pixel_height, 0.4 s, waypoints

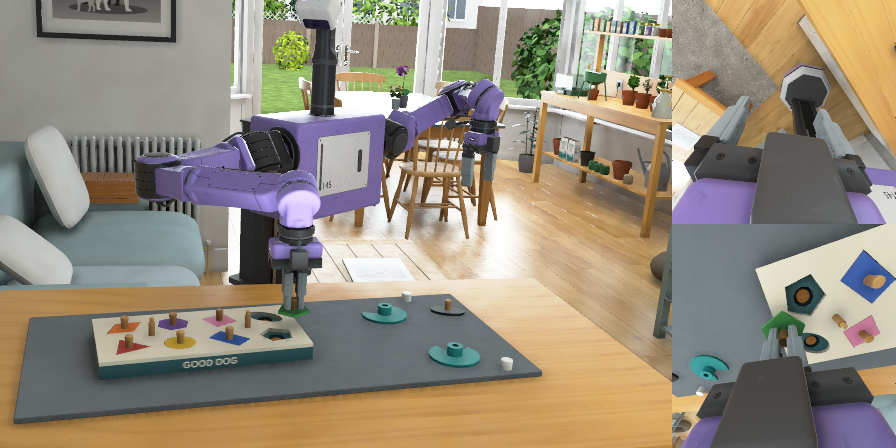R -53 561 1481, 0 100 0, -97 0 -24, 13. L 389 429 2091, 0 100 0, -66 0 -75, 94. Base. Camera 658, 1 26 96, 100 -5 0

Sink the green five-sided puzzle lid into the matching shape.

R278310090500526500487 L477178228 B500500500
